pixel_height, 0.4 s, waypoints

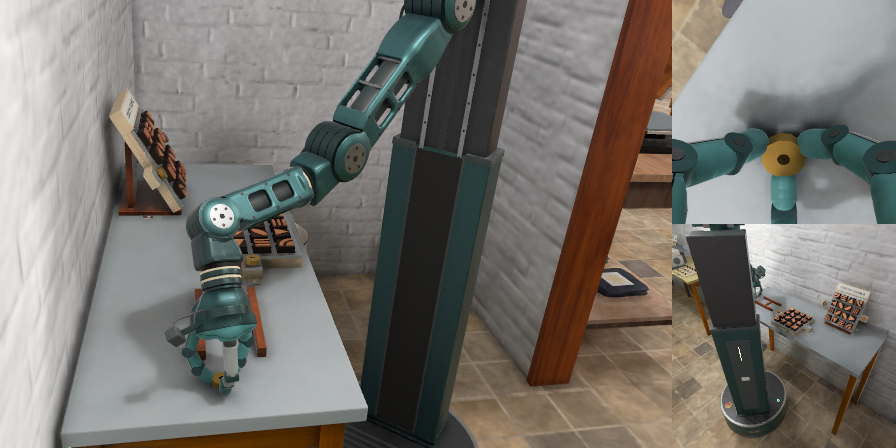R -120 622 778, 0 100 0, -40 0 92, 24, tips 0 -21 151, 17 10 151, -17 10 151. Base. Camera 637, 4 41 91, 100 -9 0

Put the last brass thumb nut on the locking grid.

R221358048500500500485t500508497i490494495m511494495 B500500500
